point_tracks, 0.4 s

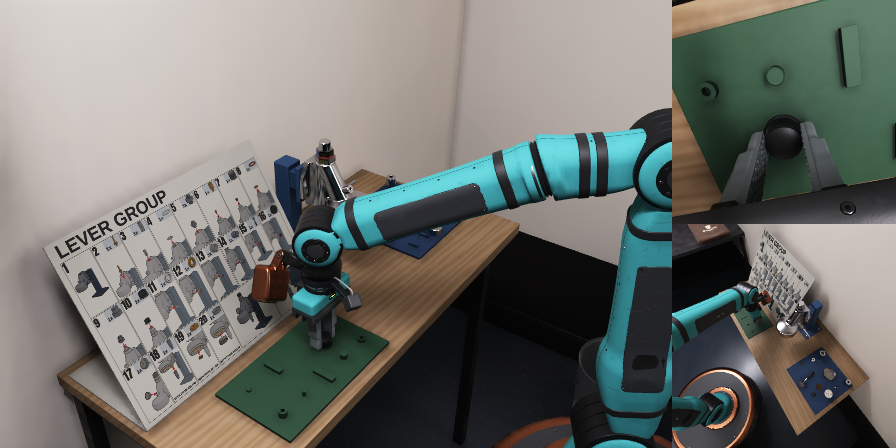R -25 208 1290, 1 84 54, -60 44 -67, 30. Base. Camera 906, -1 -84 -55
0: (320.3, 283.9, 1.224)
1: (329.8, 327.8, 1.307)
2: (313.3, 342.7, 1.273)
base: (0.000, 0.000, 0.000)

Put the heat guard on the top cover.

0: (320.4, 248.8, 1.206)
1: (325.0, 299.7, 1.278)
2: (318.2, 305.5, 1.265)
